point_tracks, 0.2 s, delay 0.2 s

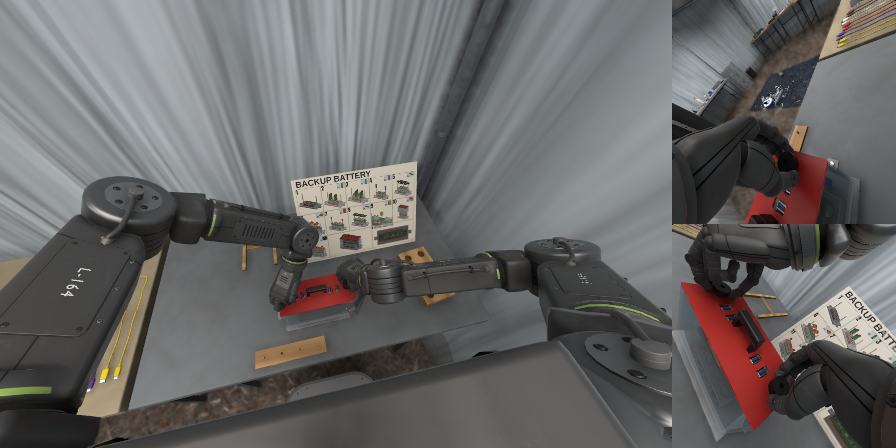R 32 165 640, 0 61 79, -58 -64 49, 19, tips 14 24 104, 20 55 106, 5 54 105, -9 37 47, -18 35 43. L -135 195 621, 0 61 79, 43 -72 55, 19, tips 12 -24 103, 20 -56 105, 6 -56 105, -9 -36 47, -18 -35 43. Base. Camera 753, 0 -60 -80
0: (348.6, 262.4, 0.545)
1: (350.8, 288.5, 0.631)
2: (342.3, 277.7, 0.650)
3: (0.014, 0.024, 0.104)
4: (0.020, 0.055, 0.106)
5: (0.005, 0.054, 0.105)
6: (-0.009, 0.037, 0.047)
7: (-0.018, 0.035, 0.043)
10: (275.1, 276.8, 0.525)
11: (288.4, 289.5, 0.631)
12: (280.3, 302.5, 0.610)
13: (0.012, -0.024, 0.103)
14: (0.020, -0.056, 0.105)
15: (0.006, -0.056, 0.105)
16: (-0.009, -0.036, 0.047)
17: (-0.018, -0.035, 0.043)
base: (0.000, 0.000, 0.000)

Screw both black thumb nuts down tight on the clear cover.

0: (348.1, 263.2, 0.545)
1: (353.9, 286.4, 0.635)
2: (338.6, 280.7, 0.645)
3: (0.013, 0.020, 0.104)
4: (0.020, 0.059, 0.106)
5: (0.006, 0.058, 0.105)
10: (275.0, 277.7, 0.523)
11: (284.5, 288.1, 0.632)
12: (283.9, 304.8, 0.605)
13: (0.012, -0.021, 0.104)
14: (0.021, -0.060, 0.105)
15: (0.006, -0.059, 0.106)
